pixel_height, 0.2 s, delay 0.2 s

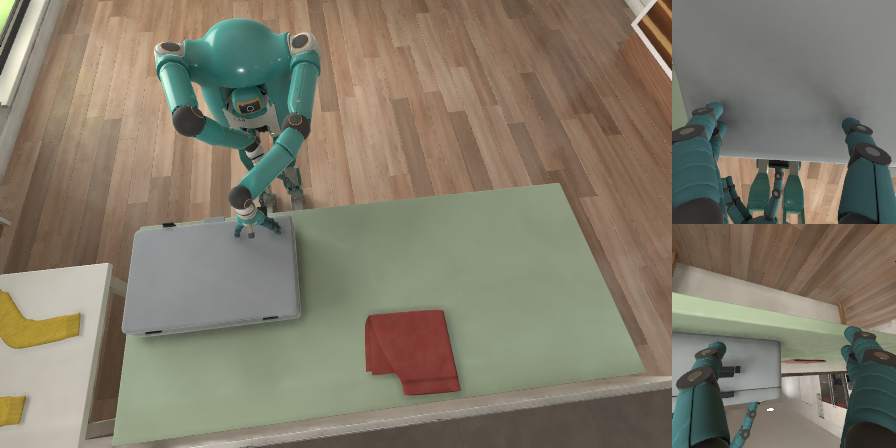R -235 1221 685, 40 66 -63, 84 1 54, 126, tips 0 -75 145, 12 74 146, -12 74 147. L -280 1126 482, 2 100 -5, -99 1 -13, 126, tips 0 75 145, 12 -74 146, -12 -74 147. Base. Camera 1269, 0 91 42, 100 0 0

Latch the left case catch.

R277195047i500501500m500500500 L257232133t500499501i500501500m500501500 B500500500
